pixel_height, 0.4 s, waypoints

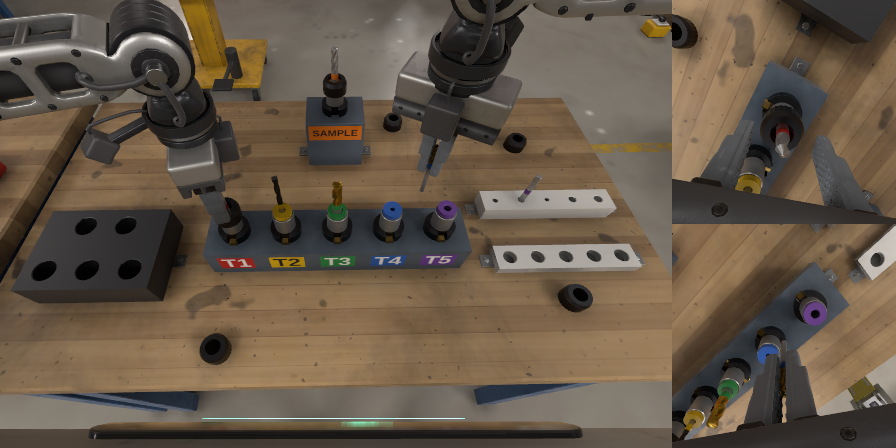R 121 310 293, 1 100 0, 87 -1 -49, 5. L -164 365 279, -3 100 -1, -28 0 96, 53. Base. Head 0 57. Camera 518, 0 84 54, 100 0 0

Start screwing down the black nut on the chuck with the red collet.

R402168207500500501495 L219200146501487497500 B500500500 E500500
